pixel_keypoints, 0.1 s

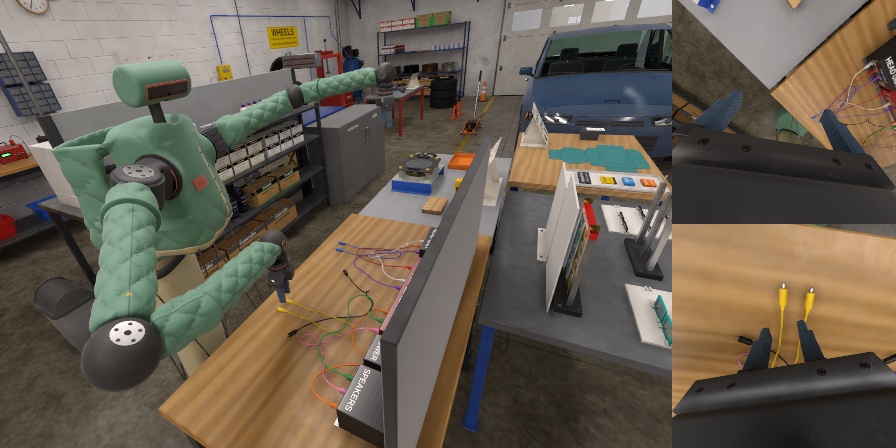R -175 241 1095, 10 87 49, 17 -50 85, 36. L 235 -474 1497, 9 87 49, 10 48 -87, 110. Base. Camera 814, -10 -87 -49

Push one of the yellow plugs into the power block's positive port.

R436563509439612510447596507 L548307500 B500500500
